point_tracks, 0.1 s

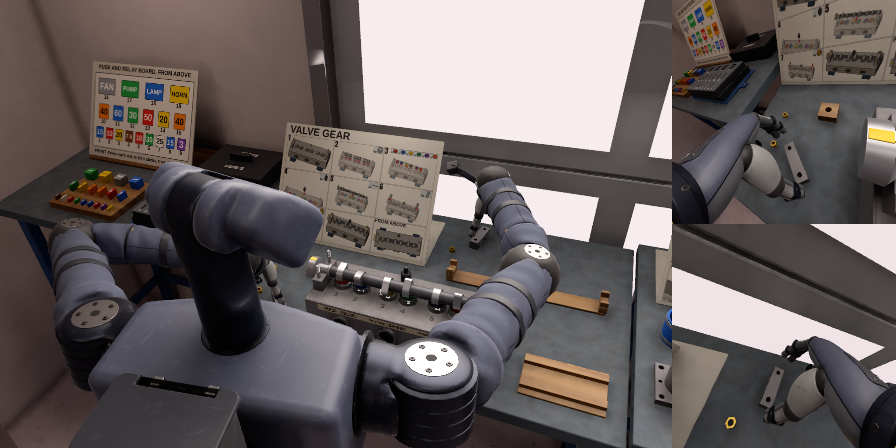R 360 -6 1356, -11 72 69, 60 -50 62, 84, tips 14 -3 124, 24 96 125, 6 96 125, -10 40 66, -22 39 59. L -136 137 1228, 31 72 62, 33 53 -78, 84, tips 15 3 124, 23 -96 126, 6 -96 125, -10 -40 66, -21 -39 60. Base. Camera 874, -8 -81 -58
0: (496.1, 183.2, 1.273)
1: (471.5, 231.3, 1.324)
2: (490.1, 210.0, 1.388)
3: (0.014, -0.003, 0.124)
4: (0.024, 0.096, 0.125)
5: (0.006, 0.096, 0.125)
6: (-0.010, 0.040, 0.066)
7: (-0.022, 0.039, 0.059)
10: (252.5, 247.0, 1.154)
11: (279.8, 299.2, 1.188)
12: (268.5, 270.5, 1.269)
13: (0.015, 0.003, 0.124)
14: (0.023, -0.096, 0.126)
15: (0.006, -0.096, 0.125)
16: (-0.010, -0.040, 0.066)
17: (-0.021, -0.039, 0.060)
base: (0.000, 0.000, 0.000)

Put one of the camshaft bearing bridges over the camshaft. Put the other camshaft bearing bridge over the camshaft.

0: (494.9, 191.5, 1.287)
1: (470.8, 238.9, 1.338)
2: (488.9, 217.4, 1.402)
3: (0.015, -0.003, 0.124)
4: (0.023, 0.096, 0.125)
5: (0.006, 0.097, 0.125)
7: (-0.021, 0.039, 0.059)
10: (255.2, 255.0, 1.168)
11: (282.0, 306.7, 1.201)
12: (270.7, 278.0, 1.283)
14: (0.023, -0.096, 0.125)
15: (0.006, -0.097, 0.125)
16: (-0.010, -0.041, 0.066)
